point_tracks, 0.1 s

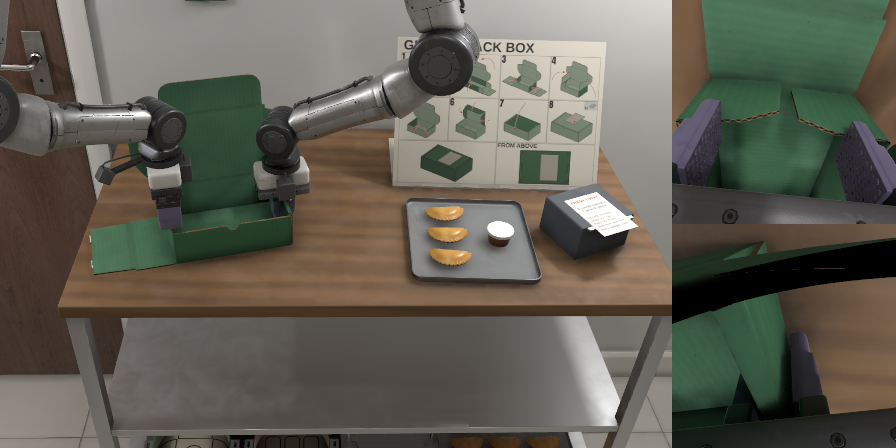R -103 -25 1470, -3 79 61, 96 -14 23, 13. L -302 -32 1389, -3 79 62, -24 -60 76, 87. Base. Camera 903, 2 -79 -61
0: (280.1, 156.4, 1.397)
1: (272.7, 210.9, 1.466)
2: (289.6, 208.5, 1.474)
10: (159.9, 148.9, 1.314)
11: (165.2, 188.2, 1.429)
12: (169.9, 223.0, 1.348)
base: (0.000, 0.000, 0.000)

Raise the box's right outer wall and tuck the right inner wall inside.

0: (280.4, 157.1, 1.399)
1: (274.2, 211.3, 1.469)
2: (288.9, 209.2, 1.475)
10: (159.5, 152.9, 1.321)
11: (164.6, 192.0, 1.435)
12: (169.3, 227.0, 1.353)
